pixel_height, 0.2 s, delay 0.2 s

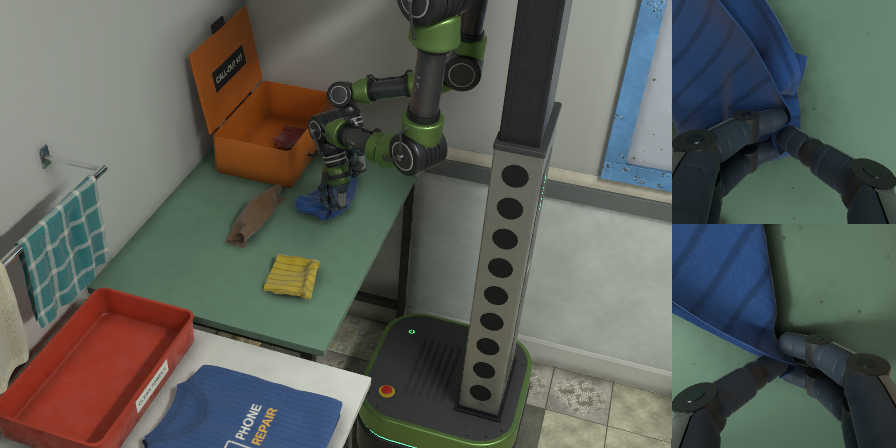R 62 1383 2068, -2 100 4, -53 -4 84, 0, tips 0 -5 143, 12 5 145, -12 4 144. L 1 1364 1877, -10 98 15, 53 18 -83, 0, tips 0 3 141, 12 -6 144, -12 -7 144. Base. Camera 1401, 1 60 80, 100 -1 0

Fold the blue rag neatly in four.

R353164046514485511500t500514493i500487494m500489495 L332199061509486506501t500489495i500510495m500510496
